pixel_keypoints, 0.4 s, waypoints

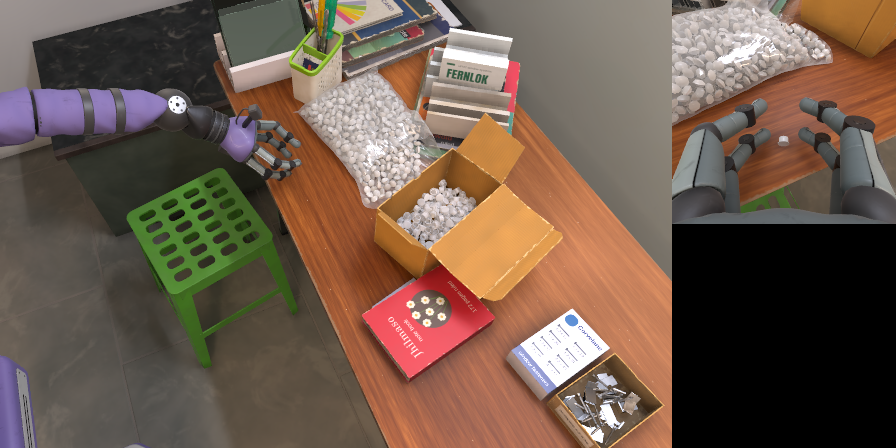R -94 -136 1128, 81 28 51, 5 83 -55, 33, tips 18 -24 146, 18 24 147, -18 24 147, -18 -24 147. Camera 917, -1 -55 -83

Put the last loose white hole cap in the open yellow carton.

R402375513454395510454418515t500505500i500494500m500495500r500505500
